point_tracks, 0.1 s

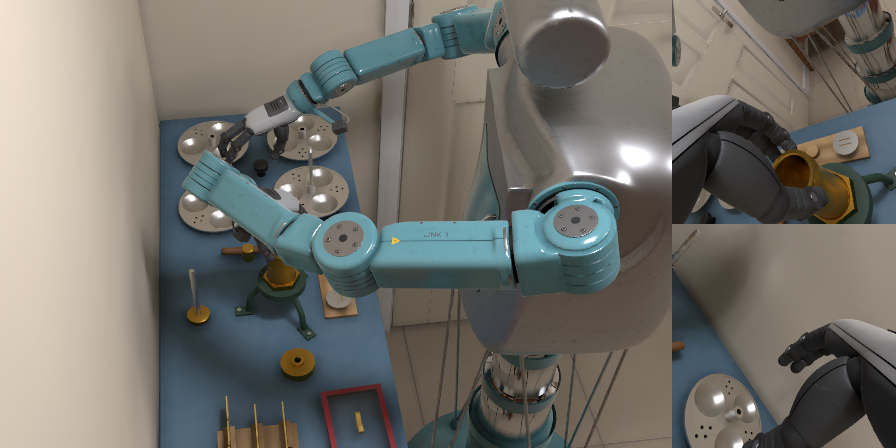R -158 -131 1846, -34 62 70, -88 6 -48, 83, tips 15 -1 124, 24 95 126, 6 99 125. L -93 33 1660, 1 70 71, -81 42 -40, 43, tips 27 -17 124, 25 -74 125, 6 -76 125. Base. Camera 1386, 0 -70 -72
0: (270.2, 108.6, 1.762)
1: (276.0, 152.9, 1.871)
2: (226.0, 154.2, 1.822)
3: (0.015, -0.001, 0.124)
4: (0.024, 0.095, 0.126)
5: (0.006, 0.099, 0.125)
10: (276.0, 191.2, 1.574)
11: (264.3, 250.4, 1.647)
12: (295.2, 234.5, 1.672)
13: (0.027, -0.017, 0.124)
14: (0.025, -0.074, 0.125)
15: (0.006, -0.076, 0.125)
base: (0.000, 0.000, 0.000)

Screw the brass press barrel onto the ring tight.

0: (263.1, 120.3, 1.735)
1: (262.9, 164.0, 1.840)
2: (223.5, 168.2, 1.795)
3: (0.015, 0.011, 0.124)
4: (0.024, 0.083, 0.125)
5: (0.006, 0.087, 0.125)
10: (274.9, 190.2, 1.574)
11: (261.8, 249.6, 1.647)
12: (294.1, 233.4, 1.673)
13: (0.025, -0.015, 0.124)
14: (0.024, -0.076, 0.125)
15: (0.006, -0.078, 0.125)
